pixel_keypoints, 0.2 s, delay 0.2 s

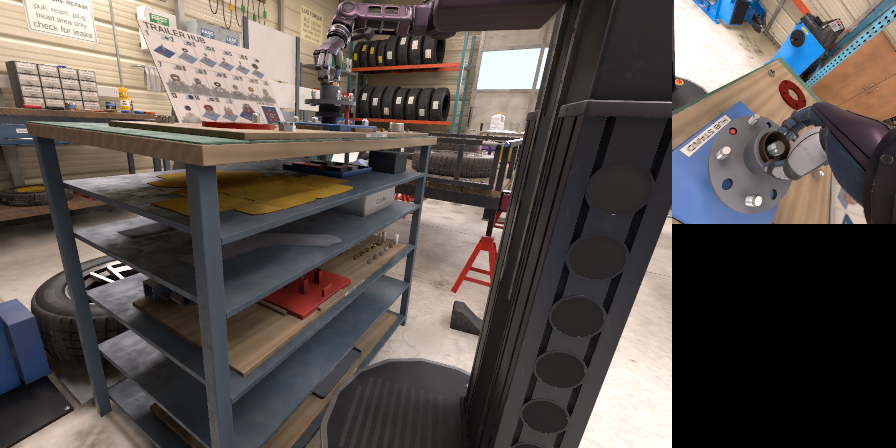R -16 -384 852, -6 95 31, -50 24 -83, 40, tips 14 13 105, 20 66 106, 5 65 105, -8 36 47, -18 35 42. Base. Camera 891, 5 -95 -30

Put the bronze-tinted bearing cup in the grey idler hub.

R496212500500290505487284495t500494500i500506501m500506500r500500500l500500500 B500500500
